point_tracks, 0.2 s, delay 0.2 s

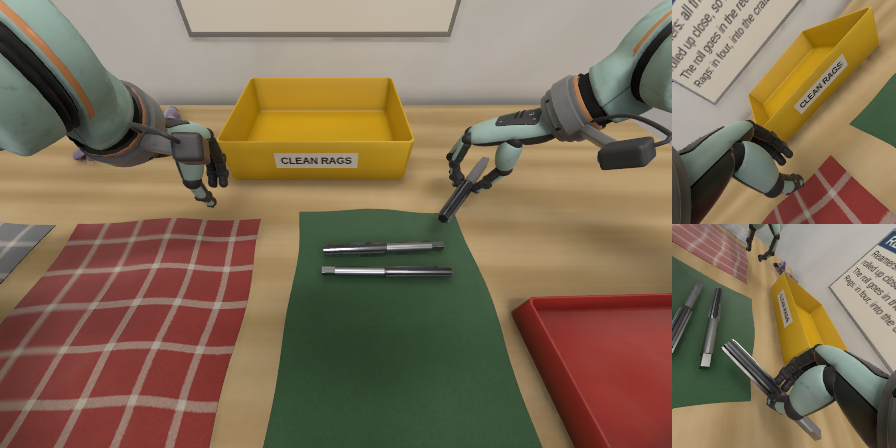R 192 -61 354, 0 63 77, -76 -50 41, 13, tips 13 27 104, 18 52 105, 3 53 105. L -160 -46 320, 0 63 77, 1 77 -63, 23, tips 12 -21 105, 18 -57 106, 3 -57 105. Base. Head 0 28. Camera 297, 0 -63 -77
0: (514.1, 95.6, 0.262)
1: (478.3, 186.3, 0.348)
2: (456.1, 176.5, 0.361)
3: (0.013, 0.027, 0.104)
4: (0.018, 0.052, 0.105)
5: (0.003, 0.053, 0.105)
10: (163.3, 92.2, 0.227)
11: (208.0, 199.7, 0.306)
12: (218.2, 177.3, 0.334)
13: (0.012, -0.021, 0.105)
14: (0.018, -0.057, 0.106)
15: (0.003, -0.057, 0.105)
base: (0.000, 0.000, 0.000)
head: (0.001, 0.487)

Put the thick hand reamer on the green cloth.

0: (488.9, 101.7, 0.251)
1: (453.4, 192.5, 0.339)
2: (441.3, 184.6, 0.349)
3: (0.015, 0.041, 0.099)
4: (0.018, 0.042, 0.102)
5: (0.003, 0.049, 0.103)
10: (163.1, 92.2, 0.227)
11: (207.9, 199.8, 0.306)
12: (218.2, 177.2, 0.333)
14: (0.018, -0.058, 0.106)
